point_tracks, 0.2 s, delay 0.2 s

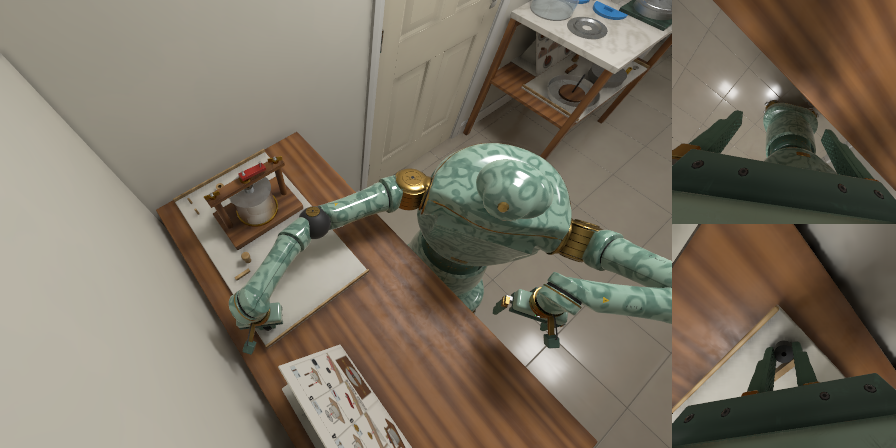R -194 285 965, 2 49 87, -99 12 -5, 24. L 483 247 897, 3 49 87, -93 -30 20, 110. Base. Camera 1004, -2 -49 -87
0: (257.0, 312.6, 0.861)
1: (274.0, 322.8, 0.966)
2: (258.4, 324.9, 0.964)
10: (541.9, 304.1, 0.792)
11: (493.7, 308.3, 0.910)
12: (545.2, 325.9, 0.884)
base: (0.000, 0.000, 0.000)

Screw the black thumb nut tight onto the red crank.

0: (259.0, 309.8, 0.840)
1: (271.8, 321.1, 0.944)
2: (264.6, 322.0, 0.944)
10: (542.0, 304.1, 0.792)
11: (493.7, 308.3, 0.910)
12: (545.3, 325.9, 0.884)
